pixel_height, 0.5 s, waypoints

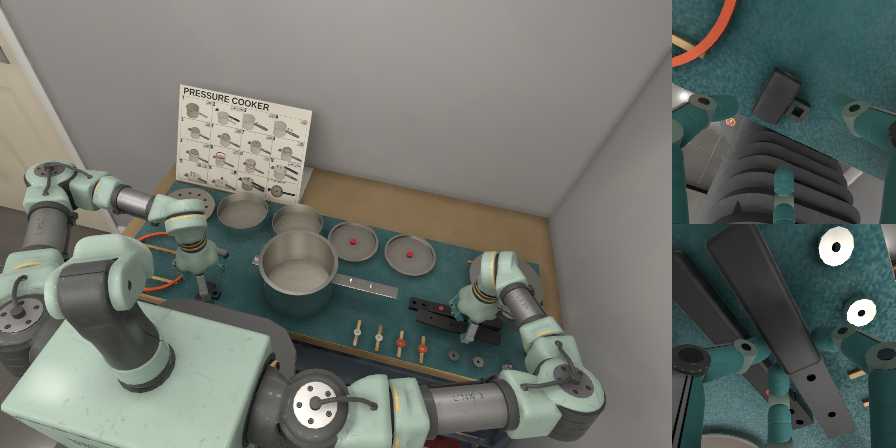R 383 913 468, 0 100 1, -96 0 -28, 28, tips 0 -20 144, 29 15 147, -14 2 144. L -264 892 553, 0 100 0, 69 0 72, 80, tips 0 48 147, 41 -24 147, -41 -24 146. Base. Camera 976, 5 76 64, 100 -7 0

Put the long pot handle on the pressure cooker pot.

R439296154499499500485t500503498i483492494m511501496 L204279084500500500501t500500500i500499500m499500500
